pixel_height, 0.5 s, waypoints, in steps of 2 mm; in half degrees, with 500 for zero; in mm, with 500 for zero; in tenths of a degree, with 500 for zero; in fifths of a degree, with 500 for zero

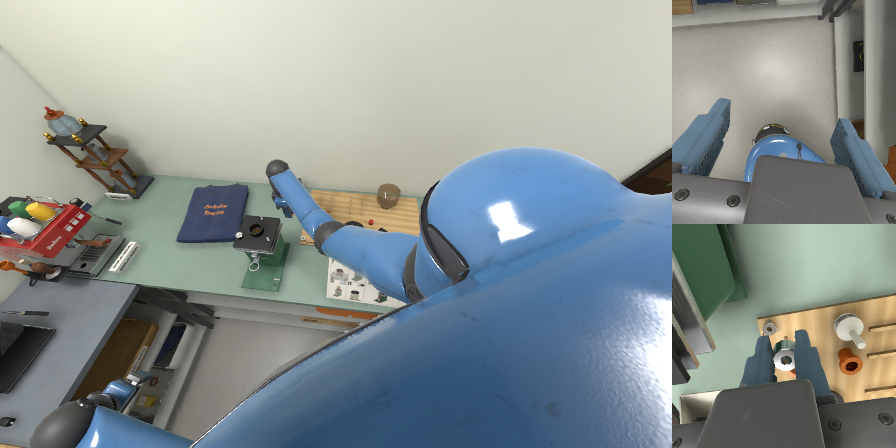R -193 732 571, 0 100 0, 11 0 99, 21. L -517 709 -38, -32 94 12, 37 1 93, 94. Base. Head -38 55. Camera 1701, 0 82 57, 100 0 0

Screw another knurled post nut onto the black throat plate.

R271205520501434500490 L128398496 B500500500
